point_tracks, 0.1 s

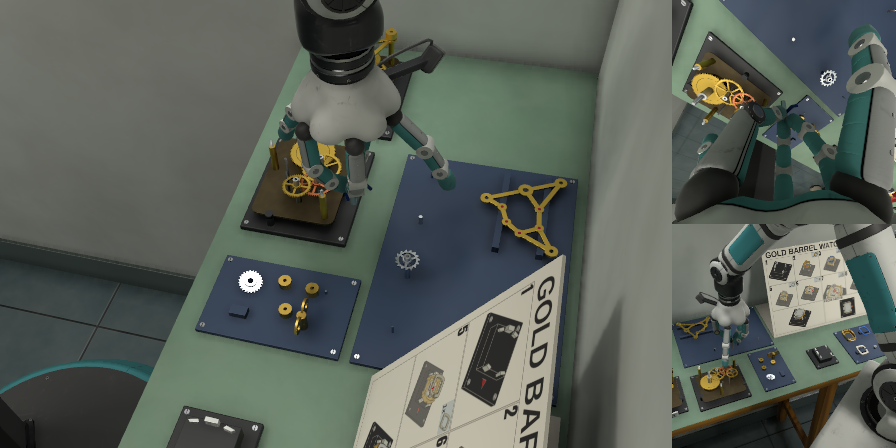R 16 -51 807, 7 64 76, -45 70 -55, 4, tips 0 -9 146, 97 -32 141, 7 9 146, -6 8 146, -98 -32 140. Base. Camera 711, -6 -62 -78
0: (343.7, 89.1, 0.716)
1: (355.0, 168.6, 0.814)
2: (345.3, 183.4, 0.800)
3: (0.000, -0.009, 0.146)
4: (0.097, -0.032, 0.141)
5: (0.007, 0.009, 0.146)
6: (-0.006, 0.008, 0.146)
7: (-0.098, -0.032, 0.140)
base: (0.000, 0.000, 0.000)

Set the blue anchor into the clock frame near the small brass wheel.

0: (305.7, 61.7, 0.739)
1: (322.0, 144.7, 0.835)
2: (310.4, 155.0, 0.825)
3: (0.000, -0.006, 0.144)
4: (0.097, -0.031, 0.141)
5: (0.004, 0.005, 0.144)
6: (-0.004, 0.007, 0.145)
